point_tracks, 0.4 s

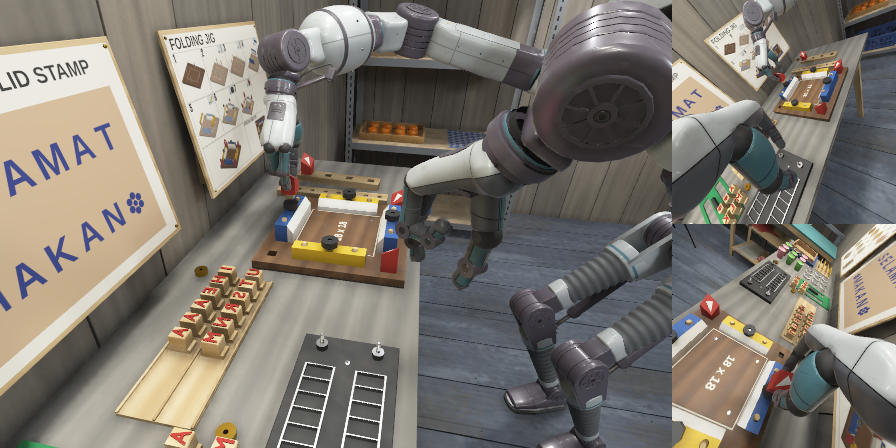R -104 -102 842, 3 76 65, -22 64 -73, 15, tips 21 32 152, 24 79 154, 9 55 79. L 123 44 463, -2 87 50, 62 40 -68, 26, tips 22 -26 153, 22 -90 155, 9 -54 93. Camera 479, 1 -87 -50
0: (280.6, 125.2, 0.764)
1: (289.9, 171.7, 0.855)
2: (284.9, 180.5, 0.830)
3: (0.021, 0.032, 0.152)
4: (0.024, 0.079, 0.154)
5: (0.009, 0.055, 0.079)
10: (455.0, 165.0, 0.403)
11: (453.8, 268.7, 0.447)
12: (423.0, 250.8, 0.478)
13: (0.022, -0.026, 0.153)
14: (0.022, -0.090, 0.155)
15: (0.009, -0.054, 0.093)

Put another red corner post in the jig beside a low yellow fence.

0: (263.4, 148.5, 0.698)
1: (273.5, 198.6, 0.783)
2: (270.2, 204.6, 0.768)
3: (0.024, 0.054, 0.147)
4: (0.027, 0.059, 0.148)
10: (455.1, 165.2, 0.403)
11: (453.9, 268.9, 0.447)
12: (423.0, 251.0, 0.478)
15: (0.009, -0.054, 0.092)
